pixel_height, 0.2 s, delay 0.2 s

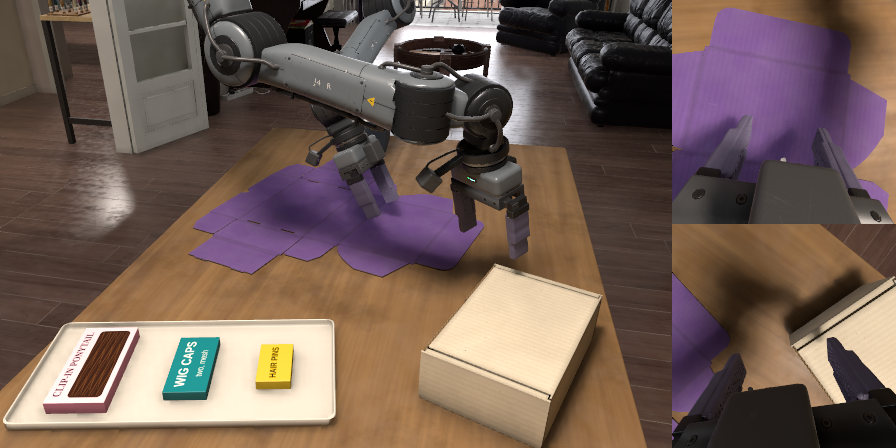R 228 430 789, 21 97 9, 52 -4 -85, 94. L 82 495 1036, 43 87 -25, -49 0 -87, 70. Base. Camera 552, 0 46 89, 100 1 0

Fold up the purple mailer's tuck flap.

R506262121506529488500 L380202057 B500500500
